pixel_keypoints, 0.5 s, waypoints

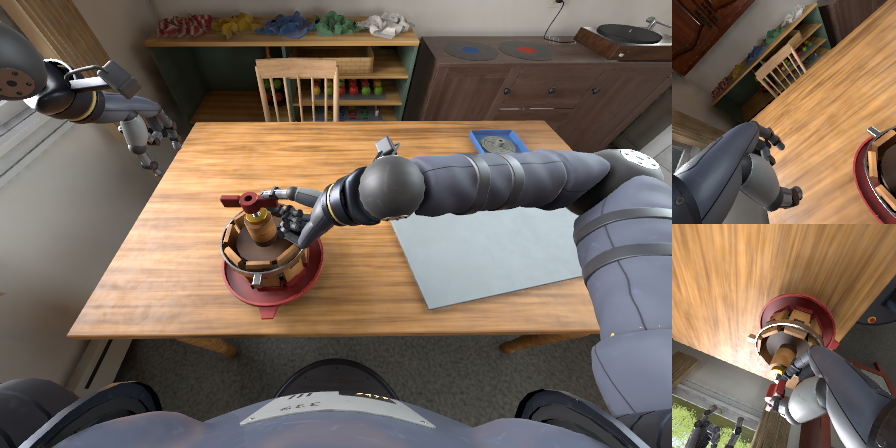R -110 -36 413, -94 -25 24, 4 61 79, 9, tips 16 30 124, 17 63 126, 7 45 62, -10 43 56, -22 42 51. L -314 -126 449, 0 60 80, -5 80 -60, 39, tips 15 -10 124, 15 -84 125, 7 -44 74, -9 -40 66, -21 -39 60. Base. Camera 568, 0 -60 -80

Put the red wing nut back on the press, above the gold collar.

R500494518435463525437475507t503523492i503477491m500500500r500500500l500500500 L286297500323415496340382503t500501500i500500500m500500499r500500500l500500500
